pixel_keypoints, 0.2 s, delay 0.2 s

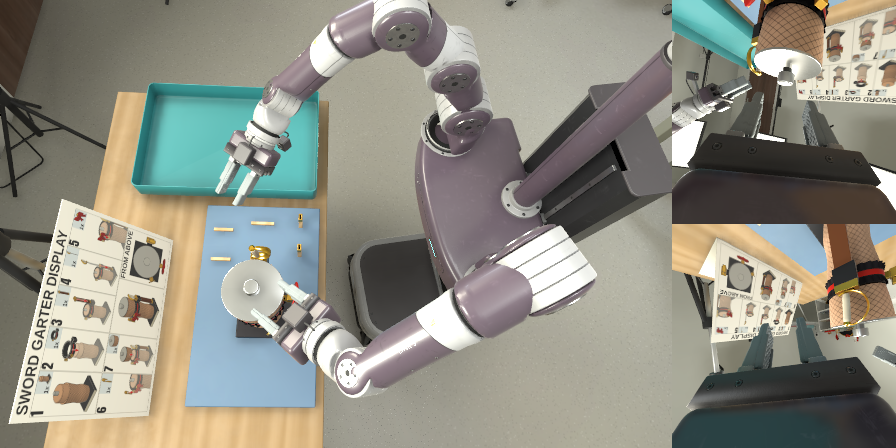R -216 -63 926, -51 81 28, 81 56 -15, 34. L -109 136 780, -66 -31 68, -64 70 -30, 56. Base. Camera 1942, 6 -34 -94

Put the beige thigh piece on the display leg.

R422378500 L487673477426647480457597480 B500500500
